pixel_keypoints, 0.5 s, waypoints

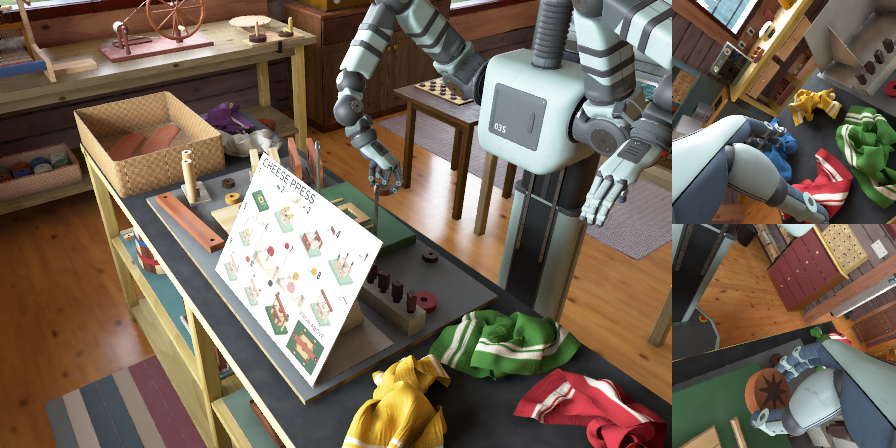R 119 -92 1341, 1 84 55, 83 30 -47, 42, tips 13 7 105, 20 62 105, 5 61 105, -9 36 47. L 443 -28 910, 1 83 55, 82 -32 48, 81, tips 13 10 103, 18 -89 104, 3 -89 105, -11 -90 102. Base. Camera 1633, 0 -84 -55

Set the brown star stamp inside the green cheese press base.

R512401548506459546518470545t500515498i499492498m500493498r500500500 L787373500 B500500500
